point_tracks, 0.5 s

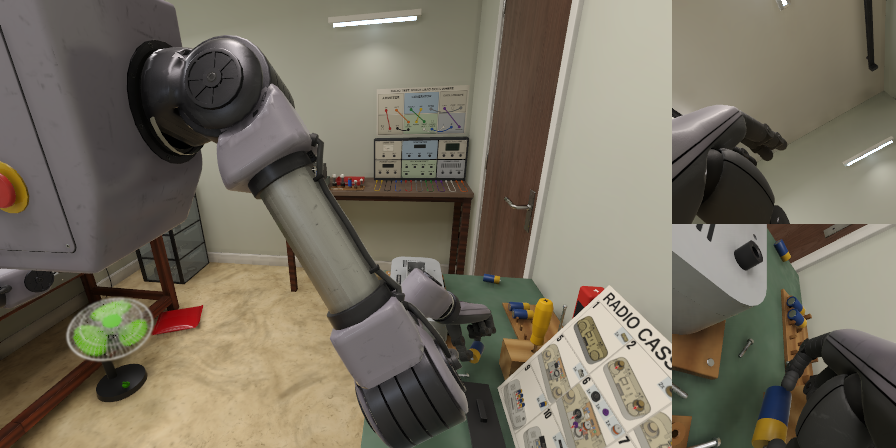R 307 274 730, 41 91 5, 69 -35 64, 27, tips 15 18 108, 23 75 110, 5 45 62, -12 43 56, -28 40 51. L -534 -44 769, 31 -19 93, 5 98 18, 96, tips 15 12 123, 26 -105 124, 5 -106 125, -16 -106 122, -40 -102 103. Base. Camera 590, -4 -93 -35
0: (454.2, 299.6, 0.724)
1: (471.5, 355.6, 0.715)
2: (480.5, 343.0, 0.745)
3: (0.015, 0.018, 0.108)
4: (0.023, 0.075, 0.110)
5: (0.005, 0.045, 0.062)
6: (-0.012, 0.043, 0.056)
7: (-0.028, 0.040, 0.051)
10: (43.3, 212.4, 0.658)
11: (106.5, 228.7, 0.780)
12: (97.3, 178.5, 0.759)
13: (0.015, 0.012, 0.123)
14: (0.026, -0.105, 0.124)
15: (0.005, -0.106, 0.125)
16: (-0.016, -0.106, 0.122)
17: (-0.040, -0.102, 0.103)
base: (0.000, 0.000, 0.000)

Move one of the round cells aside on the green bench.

0: (429.6, 305.4, 0.688)
1: (441.0, 366.2, 0.675)
2: (453.4, 360.1, 0.686)
3: (0.016, 0.025, 0.107)
4: (0.023, 0.068, 0.108)
6: (-0.012, 0.044, 0.055)
7: (-0.027, 0.040, 0.051)
10: (43.3, 212.3, 0.658)
11: (106.4, 228.7, 0.780)
12: (97.3, 178.4, 0.759)
